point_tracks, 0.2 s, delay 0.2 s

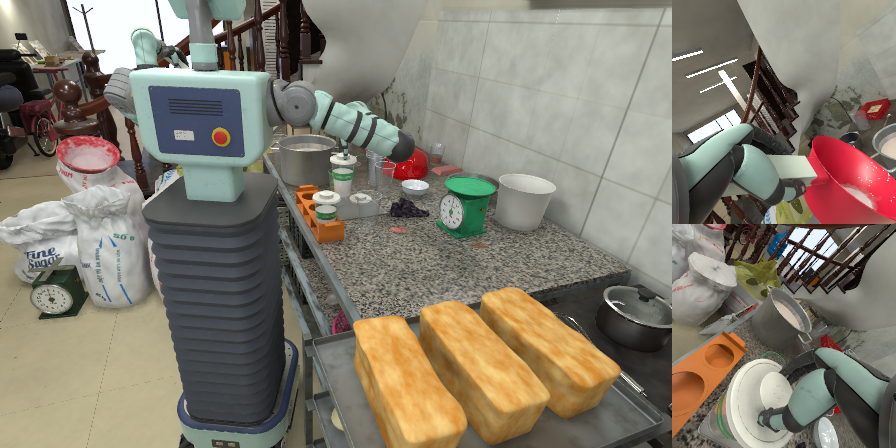R 30 -265 1472, -2 88 47, -19 -47 86, 43, tips 14 11 105, 19 67 106, 4 66 105. L -594 -609 1511, 29 57 77, -3 81 -59, 27, tips 13 -18 104, 17 -57 105, 3 -58 105. Base. Camera 731, 3 -88 -47
0: (344.0, 122.3, 1.416)
1: (344.7, 156.4, 1.445)
2: (341.3, 151.3, 1.500)
3: (0.014, 0.011, 0.105)
4: (0.019, 0.067, 0.106)
5: (0.004, 0.066, 0.105)
10: (164.6, 39.2, 1.419)
11: (182.1, 71.3, 1.497)
12: (185.3, 64.5, 1.525)
13: (0.013, -0.018, 0.104)
14: (0.017, -0.057, 0.105)
15: (0.003, -0.058, 0.105)
base: (0.000, 0.000, 0.000)

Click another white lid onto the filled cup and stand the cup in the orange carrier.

0: (321.7, 125.4, 1.402)
1: (324.0, 159.0, 1.440)
2: (318.4, 155.2, 1.477)
3: (0.016, 0.045, 0.095)
4: (0.018, 0.043, 0.101)
5: (0.004, 0.054, 0.102)
10: (164.4, 39.1, 1.419)
11: (182.5, 70.1, 1.502)
12: (184.6, 65.5, 1.520)
13: (0.015, -0.037, 0.099)
14: (0.017, -0.045, 0.102)
15: (0.004, -0.052, 0.103)
